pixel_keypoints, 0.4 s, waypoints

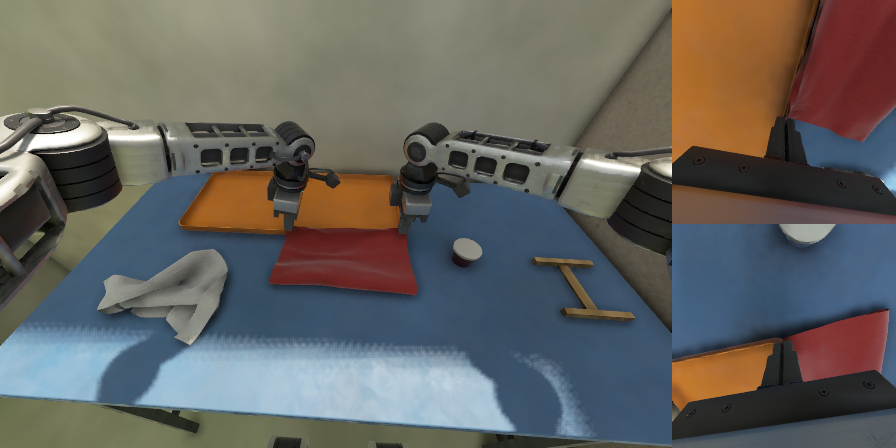R 156 7 586, 0 69 73, -6 73 -69, 2. L -111 -1 597, -17 67 72, -6 72 -69, 2. Base. Camera 466, 0 -70 -71

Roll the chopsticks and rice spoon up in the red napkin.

R578442499564489522567518475 L454438499449513475454484522 B500500500
